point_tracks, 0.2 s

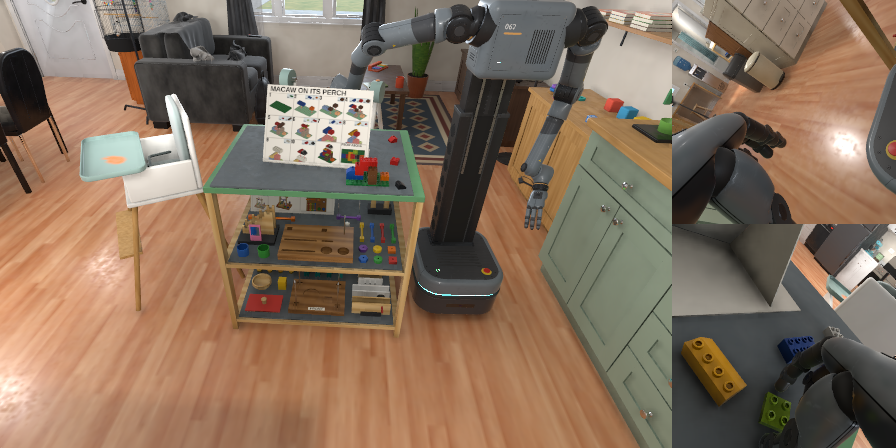R -73 -440 1790, -2 81 59, -92 21 -32, 27, tips 17 16 124, 26 76 125, 6 44 75, -13 40 66. L 884 -15 1733, 12 90 41, 53 -41 74, 96, tips 17 13 122, 29 -106 123, 6 -107 125, -18 -107 121. Base. Camera 1520, 2 -81 -59
0: (319.3, 103.4, 1.719)
1: (324.2, 128.2, 1.797)
2: (314.7, 129.6, 1.782)
3: (0.017, 0.016, 0.124)
4: (0.026, 0.076, 0.125)
5: (0.006, 0.044, 0.075)
6: (-0.013, 0.040, 0.066)
10: (532.8, 194.9, 1.684)
11: (532.2, 214.6, 1.776)
12: (528.4, 224.9, 1.690)
13: (0.017, 0.013, 0.122)
14: (0.029, -0.106, 0.123)
15: (0.006, -0.107, 0.125)
16: (-0.018, -0.107, 0.121)
base: (0.000, 0.000, 0.000)

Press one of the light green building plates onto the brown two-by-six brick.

0: (319.3, 103.9, 1.720)
1: (324.1, 128.7, 1.798)
2: (315.0, 130.0, 1.783)
3: (0.017, 0.019, 0.124)
4: (0.026, 0.073, 0.125)
5: (0.006, 0.044, 0.074)
10: (532.7, 194.8, 1.683)
11: (532.1, 214.6, 1.776)
12: (528.3, 224.9, 1.690)
